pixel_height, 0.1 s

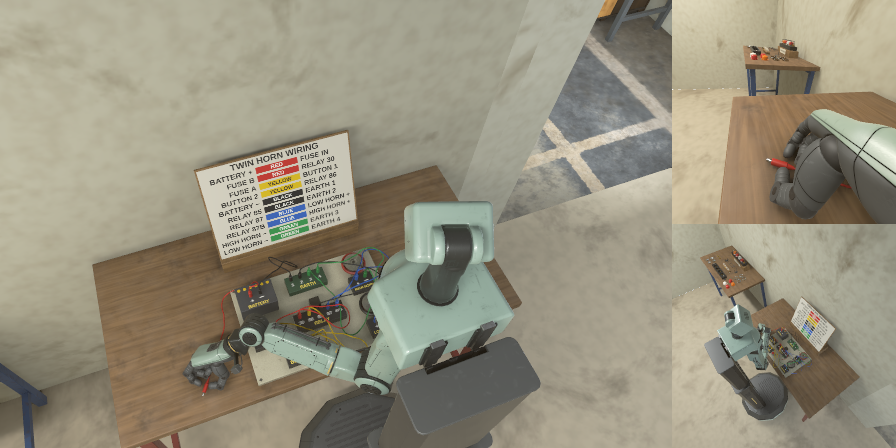R -329 1576 489, -11 88 -46, -97 0 23, 8, tips 22 37 128, 24 77 131, 8 52 89, -14 49 79. Base. Camera 1574, 2 83 56, 100 -3 0

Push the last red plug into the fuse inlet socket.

R205386000500500500500t501499501i500498500m500500500r500500500 B500500500
